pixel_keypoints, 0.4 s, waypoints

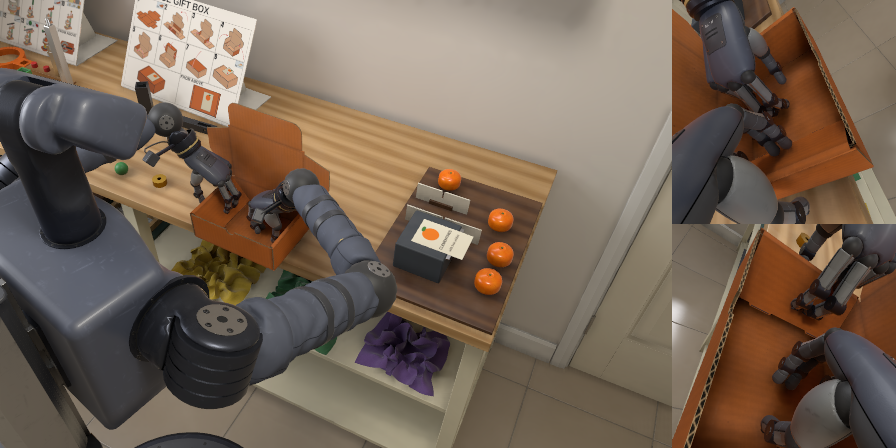R -160 19 1402, -2 71 70, -73 -49 48, 33, tips 15 22 124, 23 69 125, 6 70 124, -10 41 62, -22 40 56. L -284 -50 1419, -6 70 71, -95 -26 18, 51, tips 15 -16 124, 23 -82 125, 6 -83 125, -10 -41 62, -21 -39 56. Base. Camera 1815, 2 -71 -70

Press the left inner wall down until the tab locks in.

R428461508438526508424511506t500504500i500502500m500500500r500500500l500500500 L377407505368458507391472505t500498500i500502500m500504500r500500500l500499499 B500500500
